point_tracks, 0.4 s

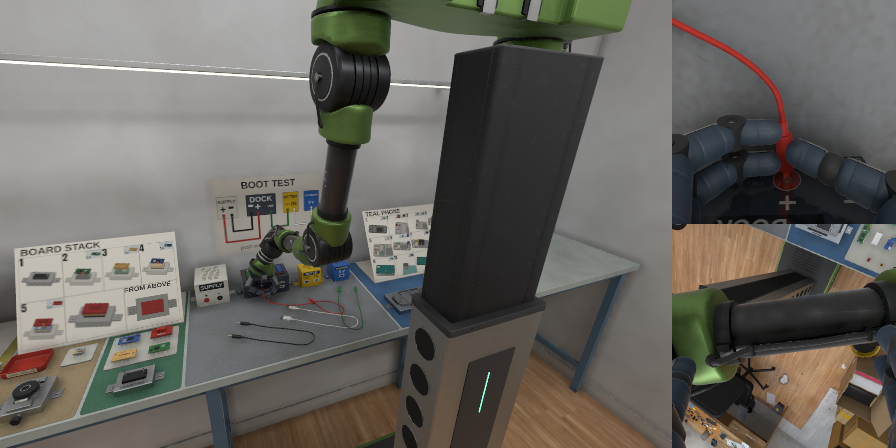R 550 -358 881, -29 96 2, 60 17 78, 126, tips 0 -75 146, 12 74 147, -12 74 147. L -266 262 1140, -2 93 37, -97 7 -25, 2, tips 0 10 127, 12 -10 131, -12 -8 130. Base. Camera 1525, 2 -94 -35
0: (541.5, 56.1, 0.879)
1: (525.6, 83.5, 0.824)
2: (531.5, 108.7, 0.938)
3: (0.000, -0.075, 0.146)
4: (0.012, 0.074, 0.147)
5: (-0.012, 0.074, 0.147)
10: (260.5, 265.6, 1.096)
11: (259.6, 294.7, 1.137)
12: (265.6, 294.0, 1.142)
13: (0.000, 0.010, 0.127)
14: (0.012, -0.010, 0.131)
15: (-0.012, -0.008, 0.130)
base: (0.000, 0.000, 0.000)

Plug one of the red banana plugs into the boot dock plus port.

0: (541.3, 56.2, 0.879)
1: (525.5, 83.5, 0.824)
2: (531.4, 108.7, 0.938)
10: (259.8, 264.0, 1.104)
11: (259.2, 292.9, 1.146)
12: (264.7, 292.2, 1.151)
13: (0.000, -0.003, 0.118)
14: (0.012, 0.003, 0.123)
15: (-0.012, 0.004, 0.123)
